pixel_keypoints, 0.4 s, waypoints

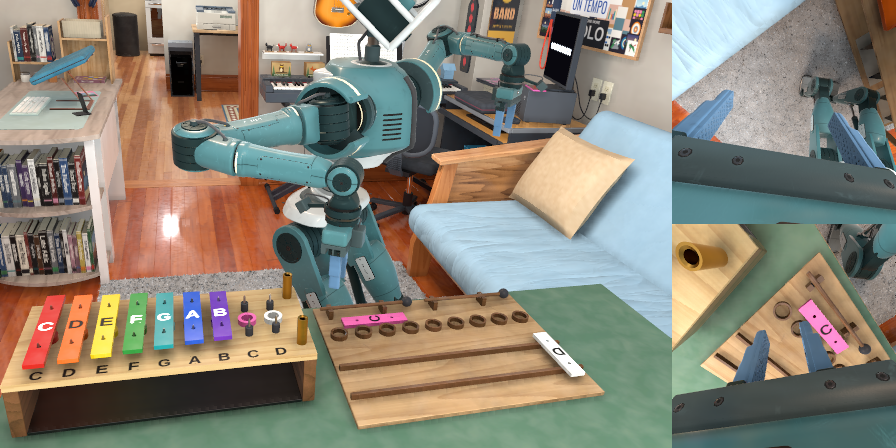R 3 104 1140, -7 91 41, 26 -38 89, 36. L 490 -283 1702, -6 91 41, -51 32 -80, 110. Base. Camera 704, 6 -91 -41

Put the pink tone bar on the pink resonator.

R539540570538627570530605566 L672294500 B500500500
